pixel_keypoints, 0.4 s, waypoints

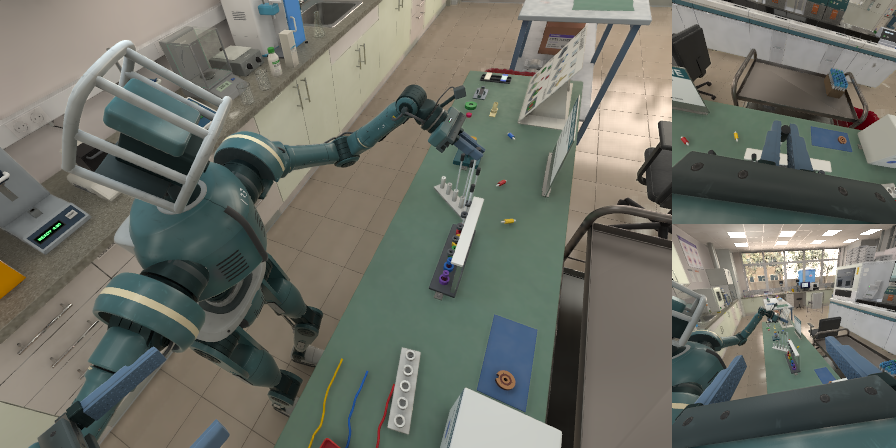R -150 163 310, 63 -57 53, 76 30 -58, 110. L 352 -177 813, 81 59 6, -48 71 -52, 10. Base. Camera 924, -12 -65 -75

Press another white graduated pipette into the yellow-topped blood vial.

R202904499 L604354494641401497643394491 B500500500
